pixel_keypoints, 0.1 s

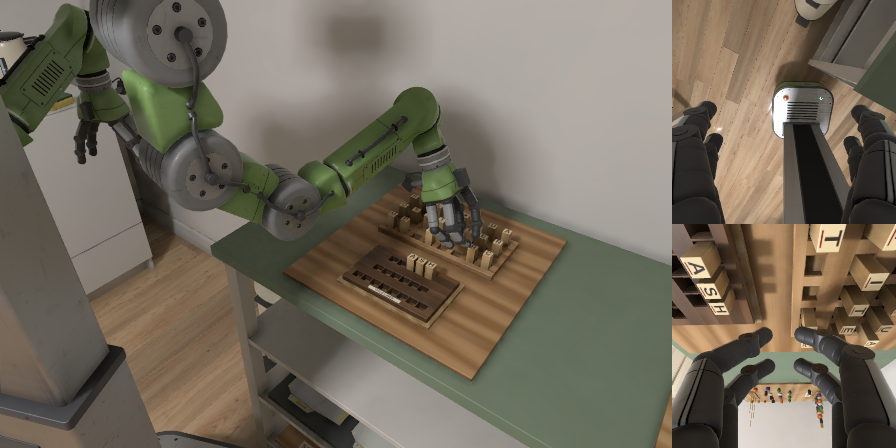R 243 25 938, 38 89 25, 63 -45 63, 20, tips 18 -18 147, 18 18 146, -18 18 146, -18 -18 146. L -454 -138 1013, 2 81 58, 97 13 -21, 126, tips 18 74 147, 18 -74 147, -18 -74 147, -18 74 147. Base. Camera 665, -2 -81 -58

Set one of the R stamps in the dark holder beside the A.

R621434510636524513644512508t500500500i500500500m500499500r500501500 L266318500 B500500500
